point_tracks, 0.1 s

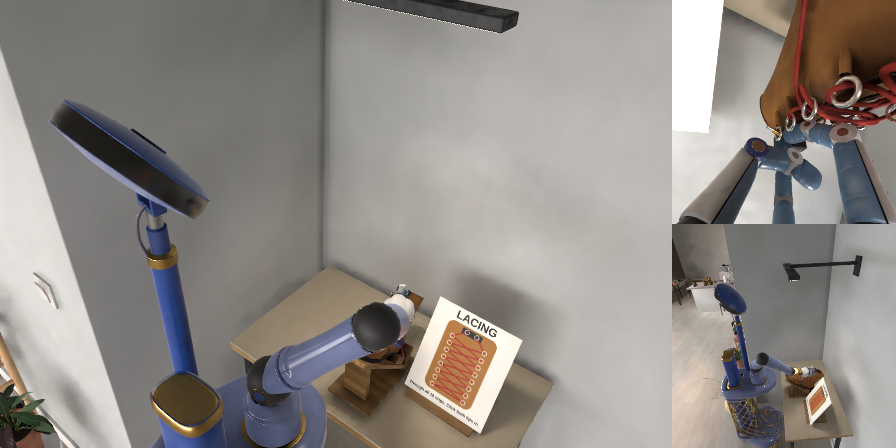R 208 227 1637, 31 -14 94, -84 -50 20, 13, tips 0 26 99, 8 3 133, -7 3 133. Base. Camera 2174, 2 -82 -57
0: (396.4, 311.2, 1.524)
1: (409.5, 302.2, 1.633)
2: (399.9, 296.4, 1.640)
3: (0.000, 0.026, 0.099)
4: (0.008, 0.003, 0.133)
5: (-0.007, 0.003, 0.133)
base: (0.000, 0.000, 0.000)

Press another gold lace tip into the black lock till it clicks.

0: (396.9, 311.2, 1.523)
1: (409.5, 301.9, 1.632)
2: (400.9, 296.7, 1.638)
3: (0.000, 0.027, 0.098)
4: (0.004, 0.002, 0.131)
5: (-0.005, 0.003, 0.132)
